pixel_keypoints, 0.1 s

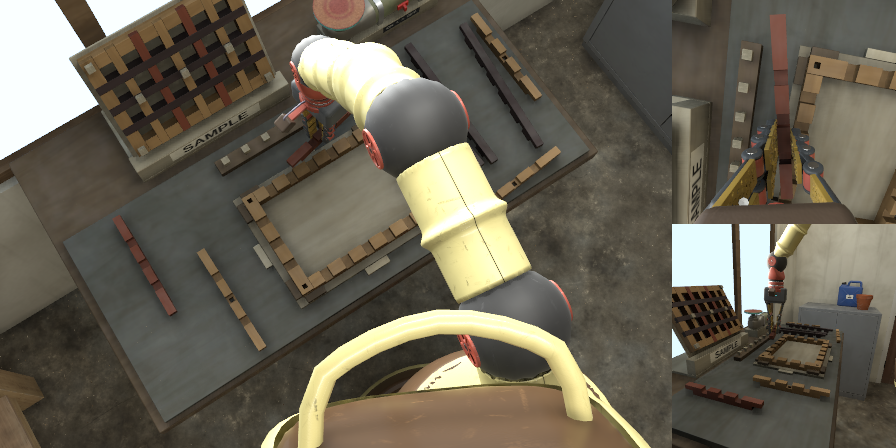R -27 -175 1487, 0 27 96, 72 67 -19, 15. Camera 1479, -1 -28 -96

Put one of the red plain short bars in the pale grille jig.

R494342489491378489501384491
